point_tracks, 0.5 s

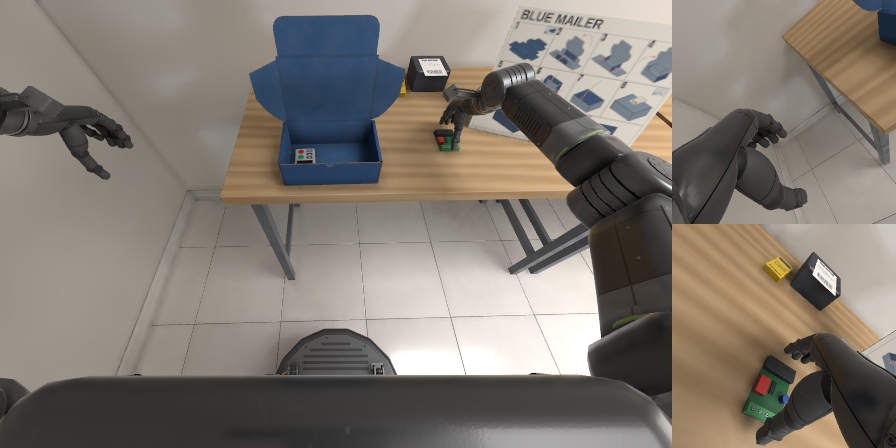R 336 -271 717, 0 53 85, 0 -85 53, 96, tips 15 -12 123, 21 106 124, 4 106 125, -13 107 122, -28 104 102. L -450 -136 488, 0 53 85, 0 85 -53, 73, tips 15 -3 124, 21 -91 126, 4 -91 125, -12 -91 122, -27 -92 108. Base. Head 0 55. Camera 1355, 0 -53 -85
0: (466.7, 92.2, 0.615)
1: (453.0, 145.3, 0.686)
2: (443.3, 119.9, 0.747)
3: (0.015, -0.012, 0.123)
4: (0.021, 0.106, 0.124)
5: (0.004, 0.106, 0.125)
6: (-0.013, 0.107, 0.122)
7: (-0.028, 0.104, 0.102)
10: (54.1, 98.9, 0.386)
11: (101.0, 173.0, 0.463)
12: (123.5, 140.8, 0.512)
13: (0.015, -0.003, 0.124)
14: (0.021, -0.091, 0.126)
15: (0.004, -0.091, 0.125)
16: (-0.012, -0.091, 0.122)
17: (-0.027, -0.092, 0.108)
base: (0.000, 0.000, 0.000)
head: (-0.002, 0.959)

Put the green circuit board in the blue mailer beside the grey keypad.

0: (464.4, 96.9, 0.625)
1: (451.2, 148.7, 0.696)
2: (441.7, 123.4, 0.758)
3: (0.015, -0.005, 0.124)
4: (0.021, 0.103, 0.125)
5: (0.004, 0.103, 0.125)
6: (-0.013, 0.104, 0.122)
7: (-0.028, 0.102, 0.103)
10: (53.8, 99.0, 0.386)
11: (100.8, 173.1, 0.463)
12: (123.3, 140.7, 0.512)
17: (-0.027, -0.093, 0.108)
